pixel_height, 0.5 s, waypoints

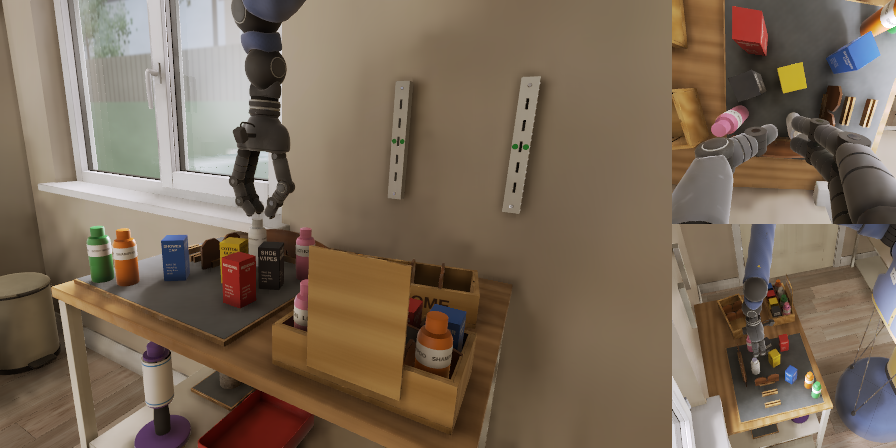R -145 151 744, -4 100 1, -89 -4 45, 16, tips 0 -20 177, 15 19 178, -15 19 178. Base. Camera 300, 1 24 97, 100 -4 0

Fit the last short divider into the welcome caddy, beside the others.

R221211127500505499500t500500500i500499500m500500500 B500500500
